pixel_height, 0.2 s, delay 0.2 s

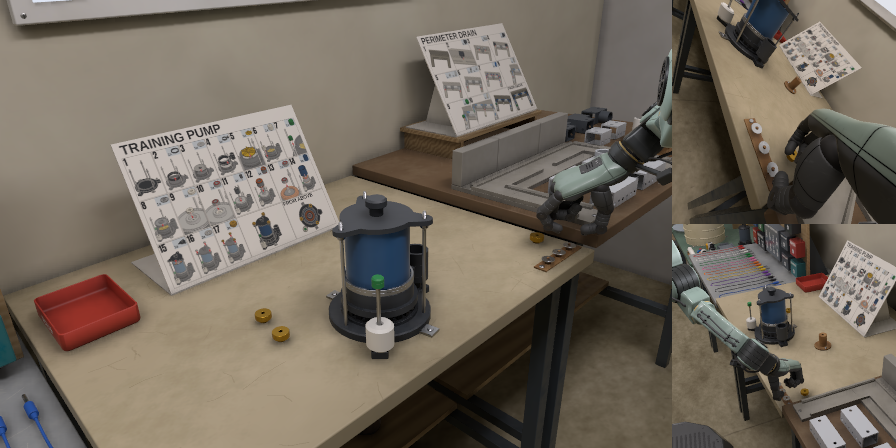R 436 478 980, -1 99 14, -97 -4 23, 18, tips 22 30 129, 23 82 130, 8 53 90, -13 48 80. Base. Camera 516, -2 40 91, 100 6 0

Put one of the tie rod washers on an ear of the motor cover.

R568239022500500500501t500500500i500500500m501500500r500500500
